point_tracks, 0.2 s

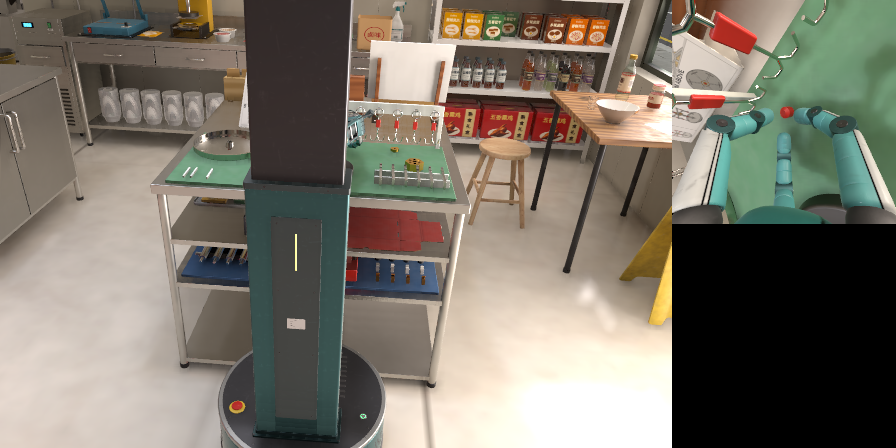R 33 -301 1980, -10 35 93, 6 94 -35, 29, tips 0 -23 152, 19 11 153, -20 11 153. Base. Camera 1558, 4 -87 -49
0: (347.8, 123.7, 1.868)
1: (343.5, 134.9, 1.989)
2: (344.4, 146.7, 1.972)
3: (0.000, -0.023, 0.152)
4: (0.019, 0.011, 0.153)
5: (-0.020, 0.011, 0.153)
base: (0.000, 0.000, 0.000)

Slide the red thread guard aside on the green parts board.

0: (347.7, 127.1, 1.874)
1: (343.4, 138.1, 1.995)
2: (344.2, 149.8, 1.978)
3: (0.000, -0.022, 0.152)
4: (0.019, 0.011, 0.152)
